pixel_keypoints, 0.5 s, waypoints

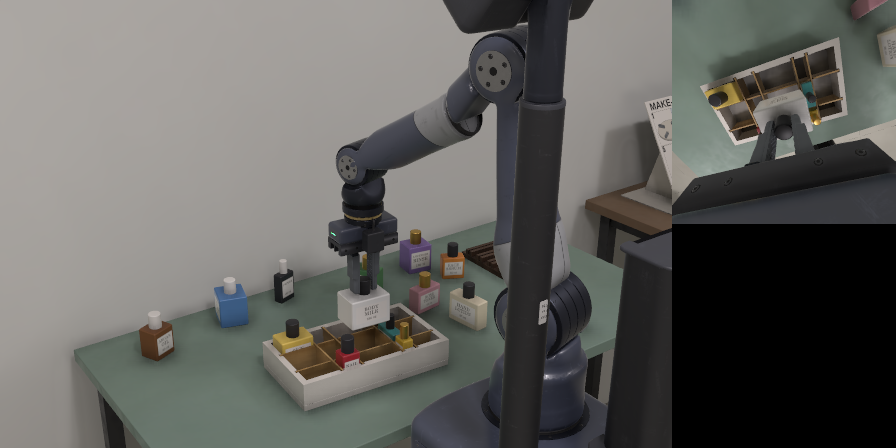R 48 103 1616, 2 92 39, 88 -20 43, 23. Base. Camera 899, -2 -92 -39

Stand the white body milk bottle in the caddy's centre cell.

R526519509521615511531611505 B501500501
